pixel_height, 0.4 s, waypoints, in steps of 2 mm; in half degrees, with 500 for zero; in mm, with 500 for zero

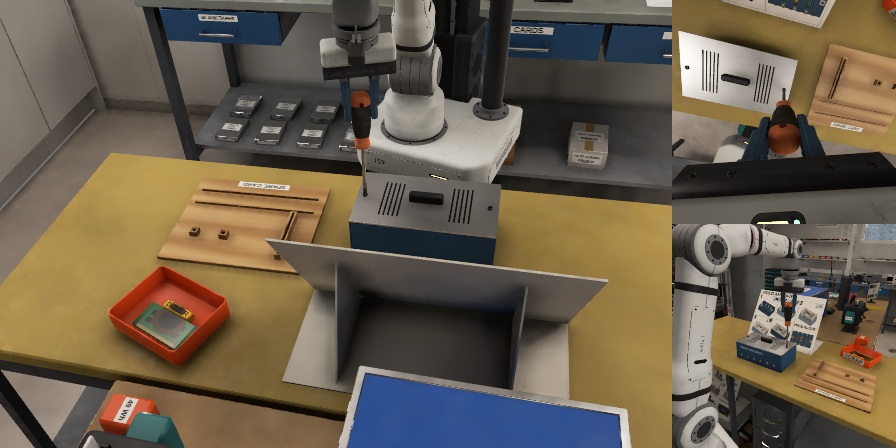R -1 563 890, 0 100 -1, -100 0 -7, 31. Camera 1712, -5 67 74, 100 7 0

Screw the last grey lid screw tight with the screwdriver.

R360112573501614499469
